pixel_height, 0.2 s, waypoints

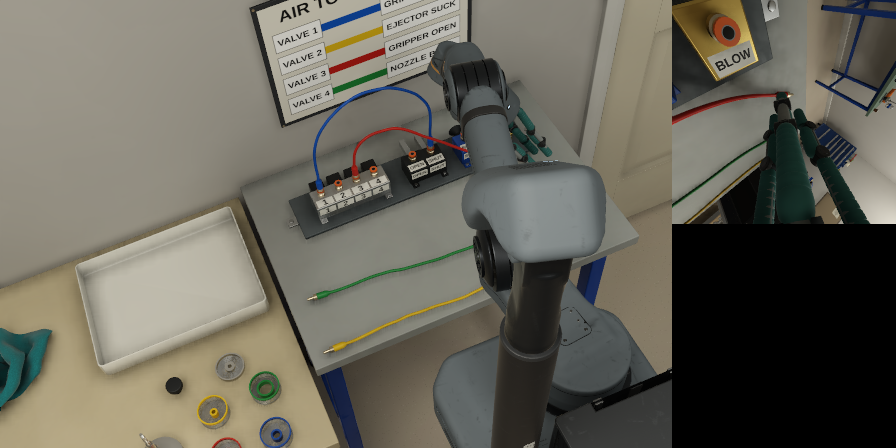R 247 1343 1091, 57 82 -11, 56 -29 78, 28. Base. Camera 1403, -10 81 57, 99 13 0

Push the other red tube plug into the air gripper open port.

R547163029500500500500 B500501500
